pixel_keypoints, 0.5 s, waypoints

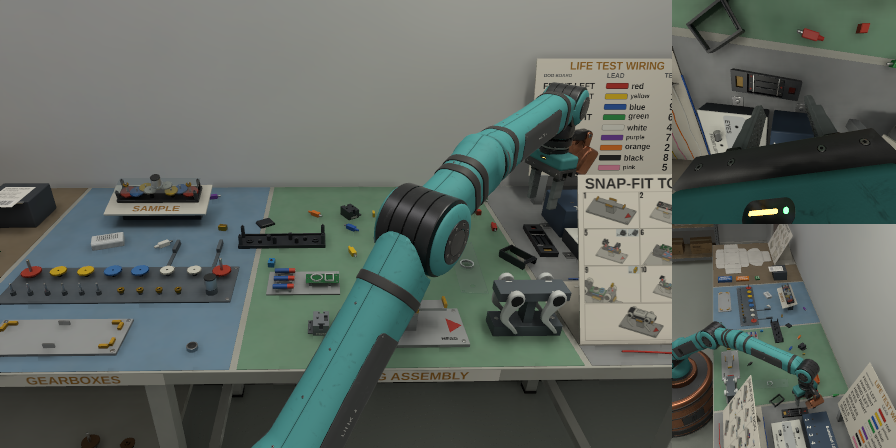R 487 -61 1178, -1 88 48, -37 -45 81, 55. Camera 616, 0 -87 -48

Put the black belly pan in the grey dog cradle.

R714394502721469517688460488
